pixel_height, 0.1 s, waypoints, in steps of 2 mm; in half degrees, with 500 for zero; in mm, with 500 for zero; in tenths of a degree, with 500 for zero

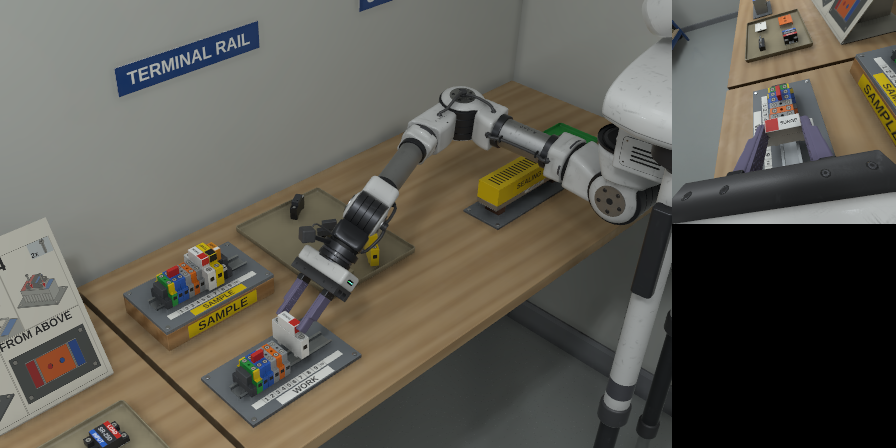R -78 1018 1165, -57 63 -53, -68 0 73, 44. Base. Camera 1975, 0 57 82, 100 0 0

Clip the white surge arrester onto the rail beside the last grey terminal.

R288326474500501501490 B500500500
